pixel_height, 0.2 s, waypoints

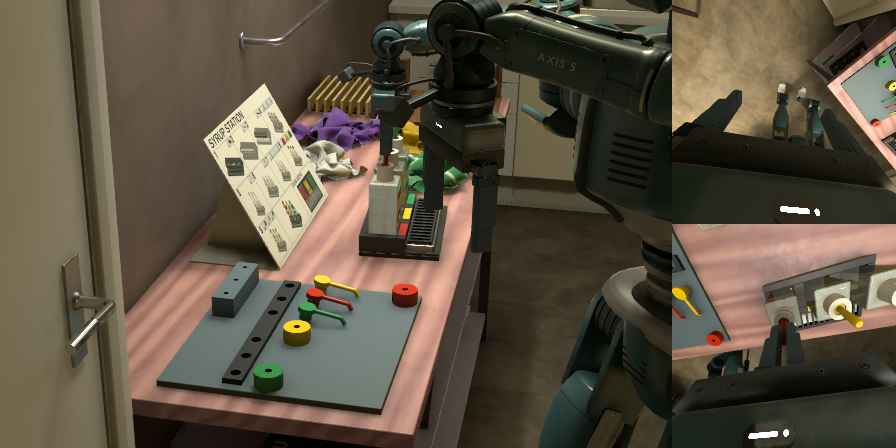R 97 673 1980, -1 100 0, 18 0 98, 9. L 129 445 1077, 0 100 0, -33 0 95, 110. Base. Camera 884, 0 39 92, 100 0 0

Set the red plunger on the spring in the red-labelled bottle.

R385150205500499500499 L455218438 B500500500
